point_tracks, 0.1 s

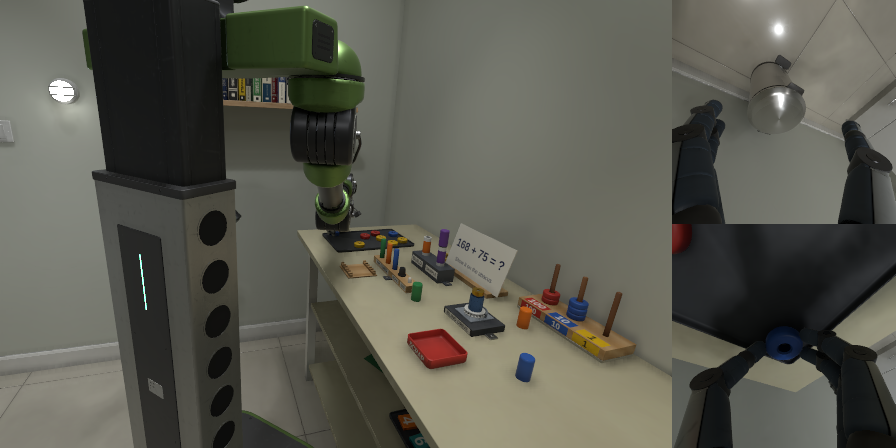R -4 28 1511, -30 88 37, -49 19 -85, 35, tips 0 -28 146, 12 25 147, -12 25 147. L -577 164 1551, -34 90 27, -66 -2 -75, 126, tips 0 75 145, 12 -74 147, -12 -74 147. Base. Camera 1292, 5 -95 -30
0: (342.9, 203.8, 1.467)
1: (337.3, 228.4, 1.534)
2: (330.7, 231.0, 1.487)
3: (0.000, -0.028, 0.146)
4: (0.012, 0.025, 0.147)
5: (-0.012, 0.025, 0.147)
10: (207.5, 236.5, 1.518)
11: (184.0, 262.3, 1.495)
12: (216.0, 260.3, 1.606)
13: (0.000, 0.075, 0.145)
14: (0.012, -0.074, 0.147)
15: (-0.012, -0.074, 0.147)
base: (0.000, 0.000, 0.000)

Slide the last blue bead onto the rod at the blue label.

0: (348.2, 198.6, 1.417)
1: (341.8, 222.8, 1.490)
2: (336.9, 225.5, 1.459)
3: (0.000, -0.016, 0.142)
4: (0.012, 0.016, 0.144)
5: (-0.012, 0.016, 0.144)
10: (207.4, 236.4, 1.517)
11: (184.0, 262.3, 1.495)
12: (215.9, 260.3, 1.605)
